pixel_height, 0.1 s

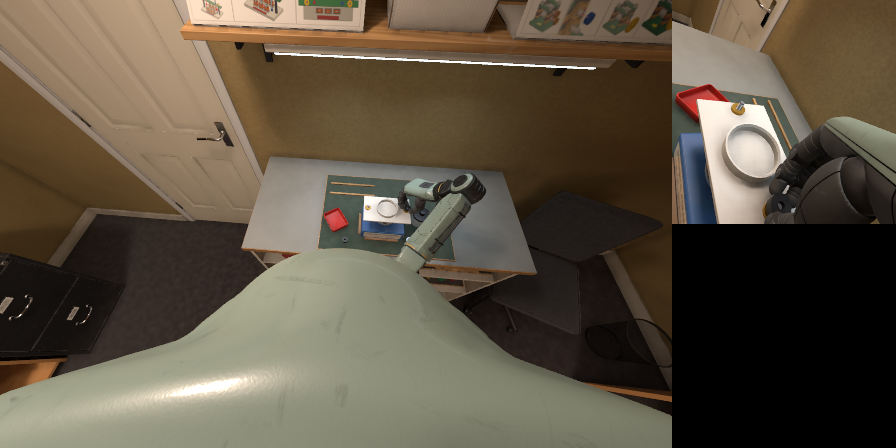R 280 736 471, 1 100 1, -60 0 80, 16, tips 20 39 149, 31 74 150, 8 73 149, -14 52 68. Camera 915, 0 88 48, 100 0 0

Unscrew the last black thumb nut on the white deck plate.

R407206180499461500487t501500500i500501500m500501500r500500500
